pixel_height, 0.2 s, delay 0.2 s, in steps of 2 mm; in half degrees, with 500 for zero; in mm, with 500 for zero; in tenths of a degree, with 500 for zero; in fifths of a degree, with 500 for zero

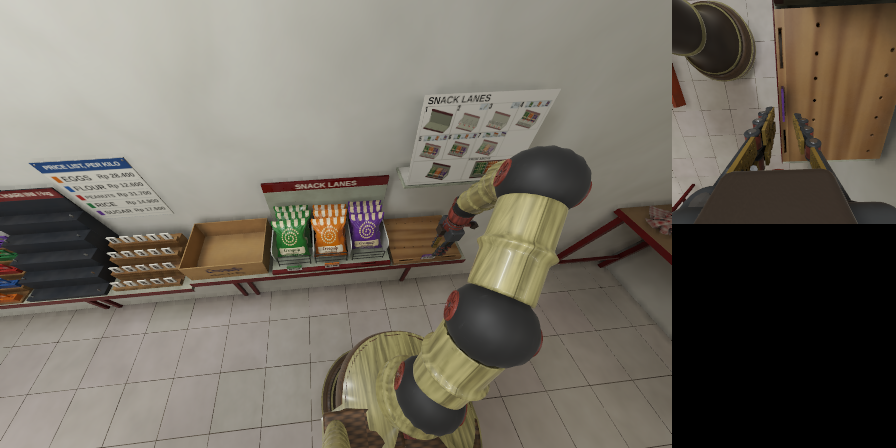R 434 836 497, 0 100 0, -10 0 100, 29. Base. Head -6 53. Camera 1791, 0 80 60, 100 0 0

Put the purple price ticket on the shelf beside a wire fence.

R434249471500500500500 B500500500
